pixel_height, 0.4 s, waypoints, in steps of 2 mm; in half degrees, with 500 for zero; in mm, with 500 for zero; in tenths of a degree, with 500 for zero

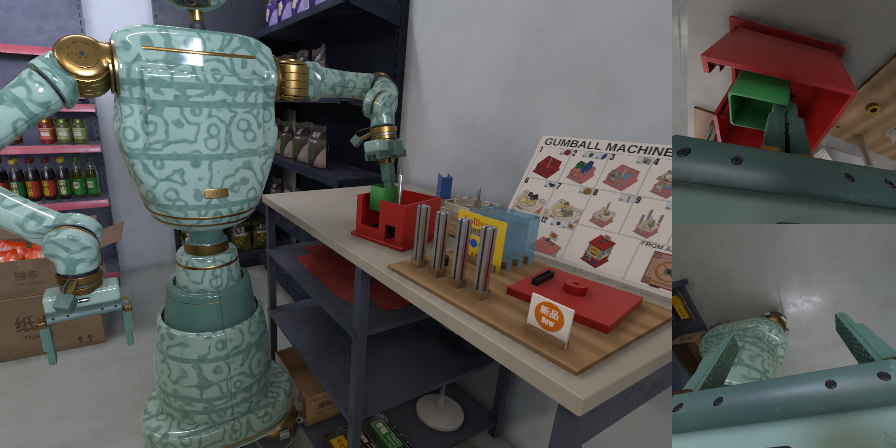R -436 437 617, 0 100 0, -86 0 -52, 110. L 145 198 991, 16 97 -19, 73 1 68, 2. Base. Camera 1143, 1 29 96, 100 -3 0

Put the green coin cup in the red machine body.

R092346353 L387202452500500500498 B500500500
